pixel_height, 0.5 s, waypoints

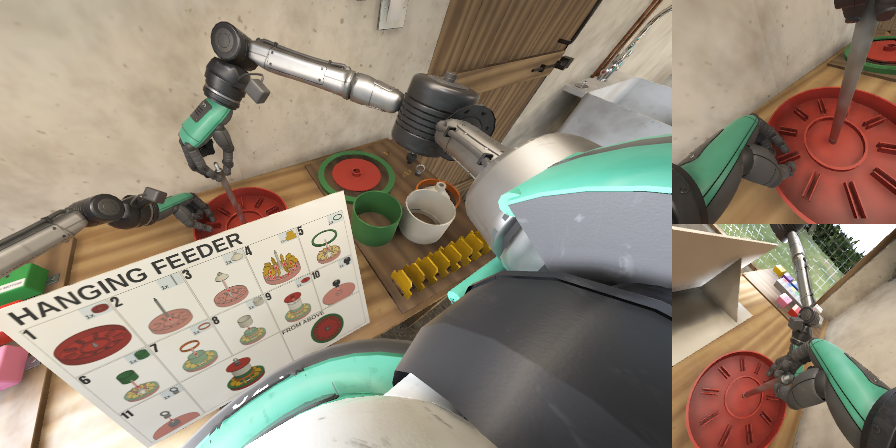R -234 319 372, -1 100 -1, -79 -2 -61, 5, tips 15 36 124, 23 55 125, 7 57 125, -10 40 64, -21 40 58. L -323 489 364, 42 91 0, 4 -2 -100, 5, tips 15 -32 124, 16 -62 125, 6 -43 74, -10 -40 66, -22 -39 60. Base. Head -31 50. Camera 517, 2 80 60, 100 -3 0

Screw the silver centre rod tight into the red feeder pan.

R220172198499608501495t502519493i498490496m499488494r500500495l500500496 L209222028500498500499t500500500i500500500m500500500r500500500l500500500 B500500500 E501499
